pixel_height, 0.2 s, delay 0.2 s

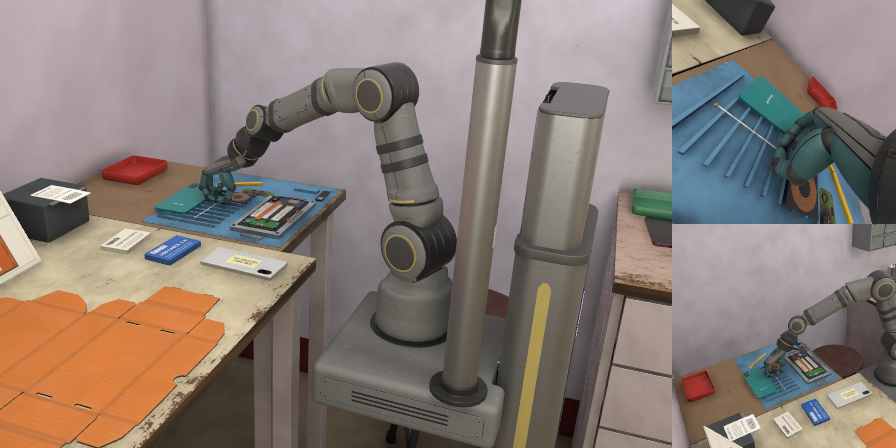R -230 573 1449, -4 100 -2, -88 -3 48, 0, tips 15 31 91, 16 48 92, 5 37 62. Base. Camera 581, 1 39 92, 100 -3 0

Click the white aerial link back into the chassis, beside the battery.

R216204004t500503500i500498500m500500500 B500500500
